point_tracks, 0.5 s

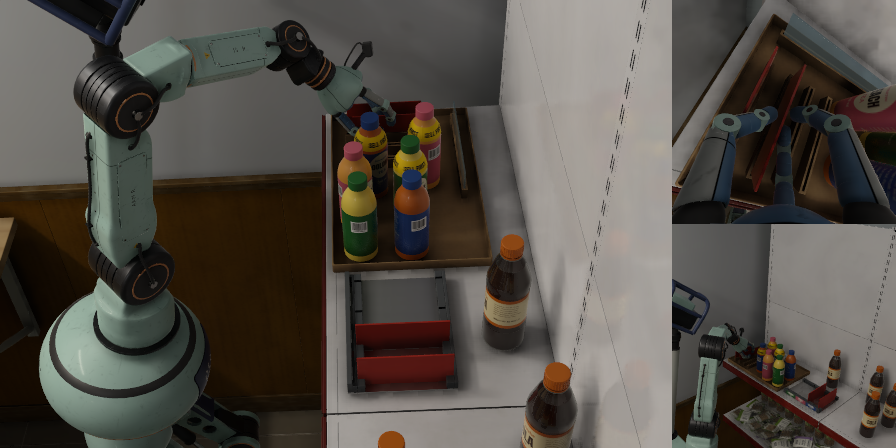R 89 -195 1813, 73 48 49, 1 71 -70, 18, tips 0 -17 147, 14 8 147, -14 8 147. Base. Camera 1199, -6 -71 -70
0: (336.0, 85.7, 1.754)
1: (381.4, 114.2, 1.826)
2: (382.2, 126.8, 1.800)
3: (0.000, -0.017, 0.147)
4: (0.014, 0.008, 0.147)
5: (-0.014, 0.008, 0.147)
base: (0.000, 0.000, 0.000)

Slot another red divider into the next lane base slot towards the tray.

0: (336.0, 85.8, 1.754)
1: (381.5, 116.1, 1.822)
2: (382.1, 125.0, 1.803)
3: (0.000, -0.012, 0.147)
4: (0.010, 0.005, 0.147)
5: (-0.009, 0.005, 0.147)
